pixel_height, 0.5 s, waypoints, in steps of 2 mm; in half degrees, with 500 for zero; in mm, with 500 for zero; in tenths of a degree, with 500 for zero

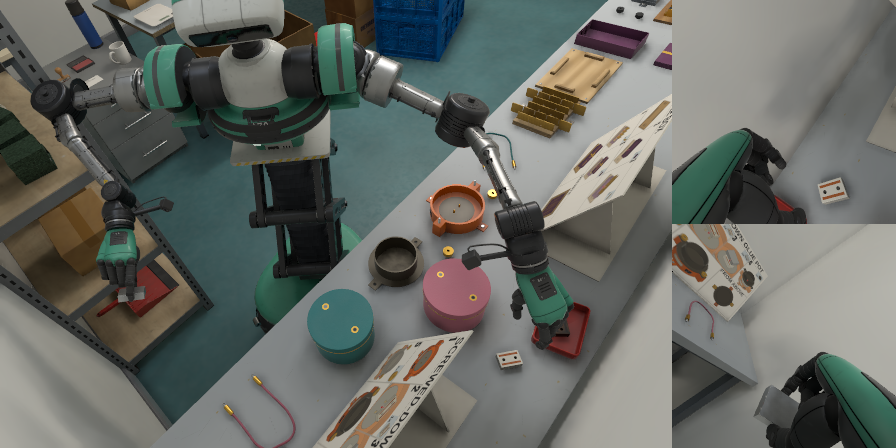R -558 786 493, -9 80 -59, 37 -53 -76, 19, tips 14 23 124, 15 70 125, 6 45 63, -10 43 56, -22 42 51. L 253 804 361, 1 100 -3, -37 3 93, 32, tips 15 -14 124, 15 -79 125, 6 -43 74, -10 -41 66, -21 -39 60. Base. Camera 1778, -10 77 62, 99 13 0

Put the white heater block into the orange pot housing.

R131290496500500500485t501520495i503481495m500500501r500500500l500500500 L512349453503527501499t500500500i500499500m500500500r500500500l500500500 B500500500
